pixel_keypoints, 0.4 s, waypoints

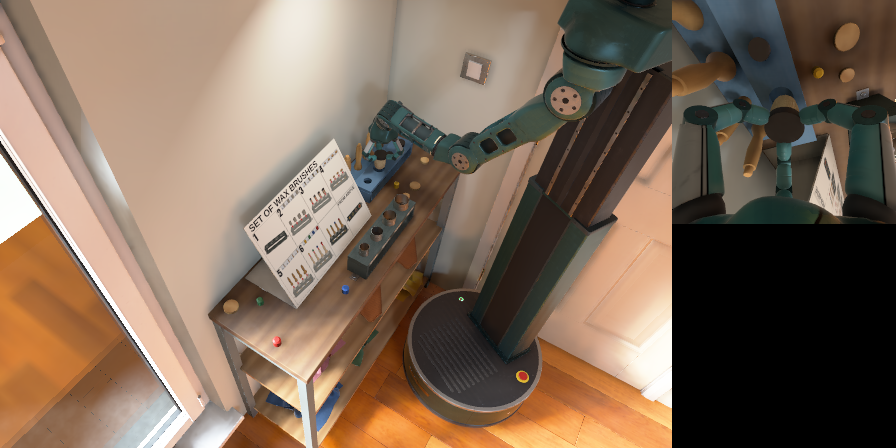R 149 -226 1644, -1 64 77, 10 77 -63, 38, tips 0 -27 136, 24 14 136, -24 14 136. Base. Camera 1233, 1 -64 -77

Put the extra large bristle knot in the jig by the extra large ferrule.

R567382407562419411564433415t500510494i488492493m512492493
